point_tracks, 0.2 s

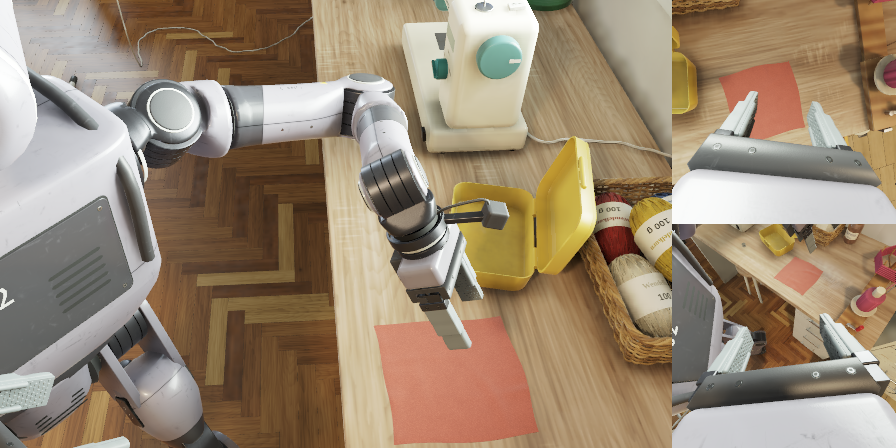R -214 161 570, 54 5 84, 77 37 -52, 94. L 156 112 867, 45 75 49, -32 65 -69, 70. Camera 877, 0 -70 -71
0: (-84.5, 455.2, 0.469)
1: (31.5, 386.8, 0.600)
2: (112.7, 460.3, 0.541)
10: (423.9, 242.3, 0.809)
11: (454.9, 341.9, 0.836)
12: (469.2, 288.0, 0.898)

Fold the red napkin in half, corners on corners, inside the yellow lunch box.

0: (-84.4, 455.3, 0.469)
1: (31.5, 386.7, 0.600)
2: (112.8, 460.2, 0.541)
10: (436.8, 276.9, 0.798)
11: (469.7, 371.5, 0.834)
12: (471.8, 312.7, 0.898)
